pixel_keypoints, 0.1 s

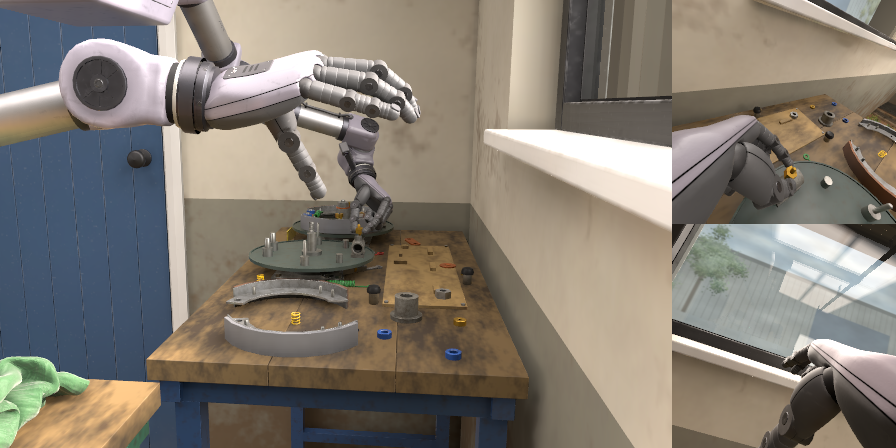R 21 -72 568, 72 62 30, 69 -62 -37, 96, tips 15 -12 123, 26 105 124, 5 106 125, -16 106 122, -40 102 103. L 54 10 1312, -42 80 -42, -88 -25 40, 4, tips 13 -33 124, 22 -60 126, 5 -44 68, -11 -41 60, -27 -39 55. Base. Camera 346, 0 -98 -19

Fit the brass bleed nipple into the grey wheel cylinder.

R423247500i500500500 L544441499519504498526507500t501496499i500504499m500500500r500500500l500500500
